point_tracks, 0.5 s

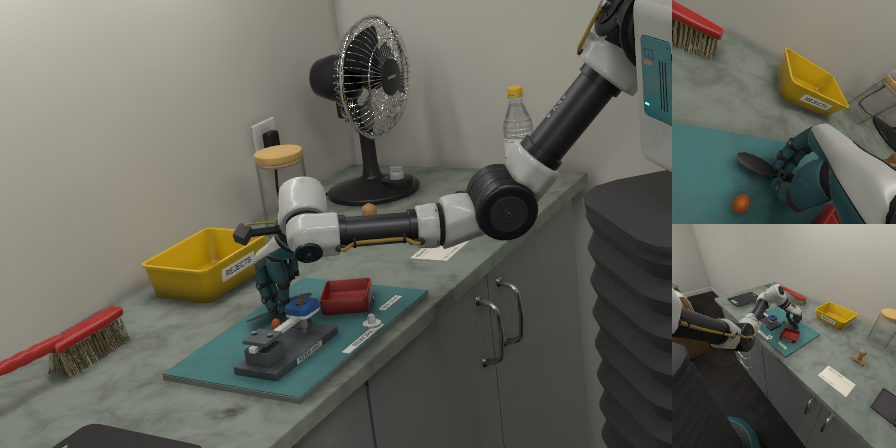R -97 136 1891, 11 95 31, -52 -21 83, 9, tips 15 34 124, 24 57 125, 6 58 125, -10 43 56, -22 42 51. Base. Camera 742, -14 -94 -31
0: (268.2, 236.8, 1.855)
1: (281.3, 306.0, 1.880)
2: (273.3, 301.5, 1.903)
3: (0.015, 0.034, 0.124)
4: (0.024, 0.057, 0.125)
5: (0.006, 0.058, 0.125)
6: (-0.010, 0.043, 0.056)
7: (-0.022, 0.042, 0.051)
base: (0.000, 0.000, 0.000)

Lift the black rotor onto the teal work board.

0: (268.6, 240.1, 1.856)
1: (280.3, 308.6, 1.885)
2: (274.7, 305.4, 1.901)
3: (0.016, 0.041, 0.122)
4: (0.023, 0.054, 0.124)
5: (0.005, 0.054, 0.122)
6: (-0.010, 0.044, 0.056)
